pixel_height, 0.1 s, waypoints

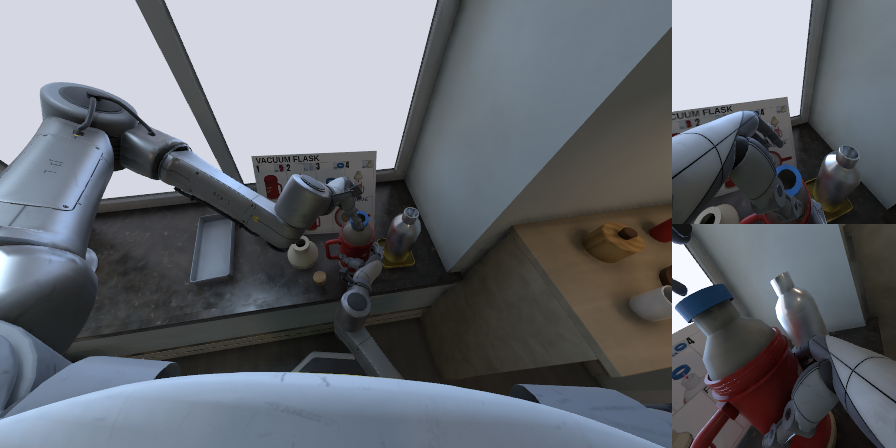R 69 671 385, -35 44 83, 92 1 38, 94, tips 9 -7 133, 26 105 137, 7 103 136, -10 102 132. L 62 479 393, 56 83 2, 6 -2 -100, 55, tips 11 -2 134, 16 -100 136, 7 -47 80, -11 -44 71. Base. Head 3 54. Camera 770, 0 81 58, 100 0 0

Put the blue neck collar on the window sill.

R356247099501500500485t485539500i499488502m499483499r500496500 L358211280500500500495t501495500i500503500m500500500r500500500 B500500500 E497500
